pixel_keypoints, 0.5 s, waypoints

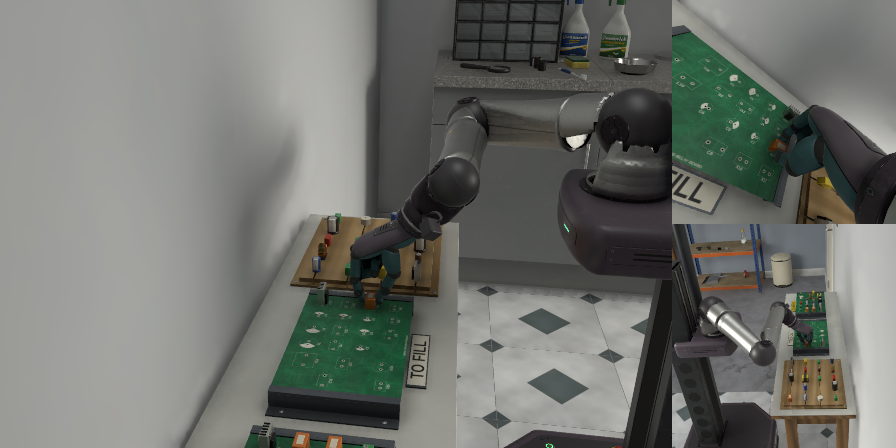R 58 118 1133, -4 91 41, -98 -11 14, 3, tips 16 34 123, 18 59 126, 7 45 63, -10 43 56, -22 41 51. Base. Camera 586, -1 -92 -39

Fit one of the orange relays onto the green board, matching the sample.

R539508500544606499526604500t499496500i498504499m500500500r500500499l500500500 B500500500
